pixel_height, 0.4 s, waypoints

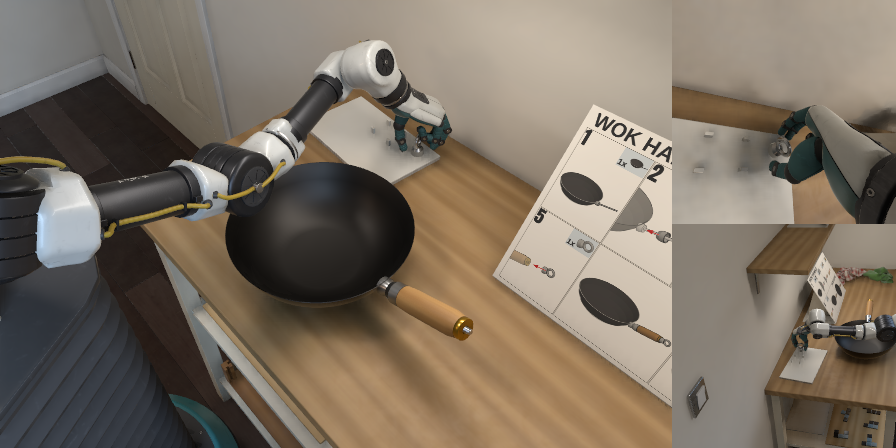R 140 697 850, 0 100 -1, 98 0 20, 42, tips 15 18 124, 24 75 125, 6 75 126, -10 40 66, -21 39 60. Base. Camera 732, -2 74 68, 100 3 0

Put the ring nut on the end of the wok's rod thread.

R416146025500500500499t500500499i500500500m500501499r500500500l500500501 B500500500
